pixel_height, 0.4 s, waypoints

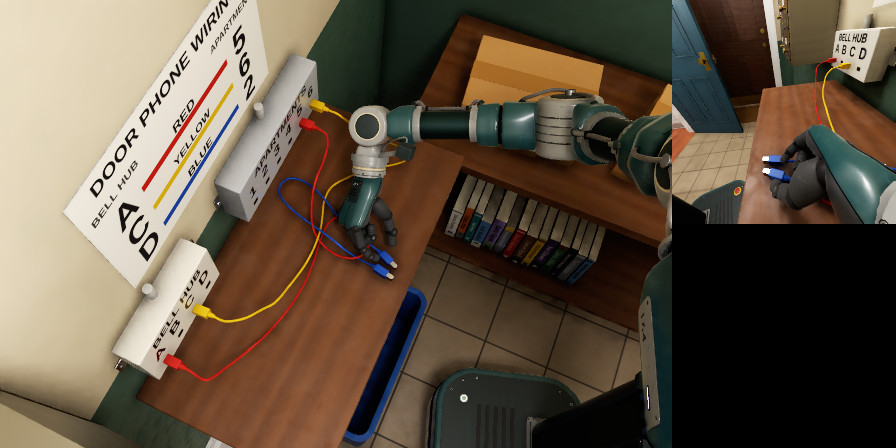R 74 1078 433, 45 75 -49, -73 -1 -69, 15, tips 15 26 124, 15 68 125, 6 44 75, -10 40 66, -22 39 59. Base. Camera 1112, -1 91 41, 100 1 0

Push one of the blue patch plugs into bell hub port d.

R380246024500501500499t500500500i500500500m500500500r500500500l500500500
